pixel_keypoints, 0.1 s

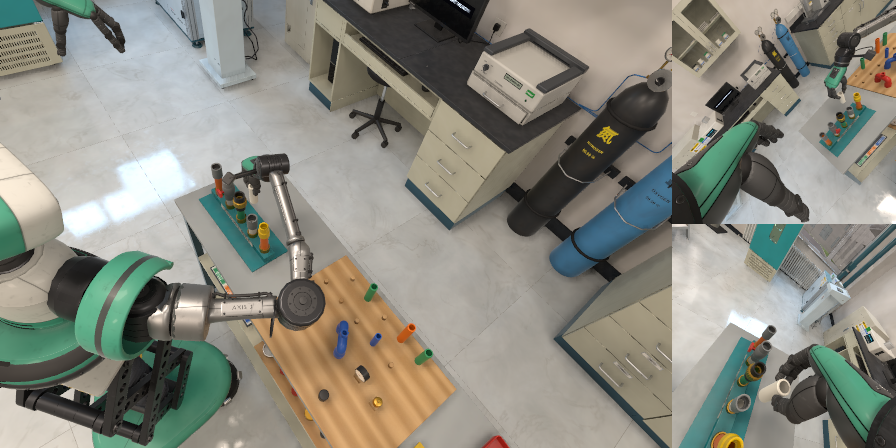R -237 -105 1066, -15 55 82, -47 -77 43, 17, tips 15 30 124, 23 62 125, 6 62 125, -10 42 56, -22 42 51. L -550 -394 836, -15 55 82, -91 24 -33, 96, tips 15 12 123, 21 -106 124, 4 -106 125, -13 -107 122, -28 -104 102. Base. Camera 1111, 15 -56 -82

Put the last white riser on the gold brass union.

R402391513406438516403430509t501510497i499494498m500495497r500500500l500500500 L233154500227241500285234500
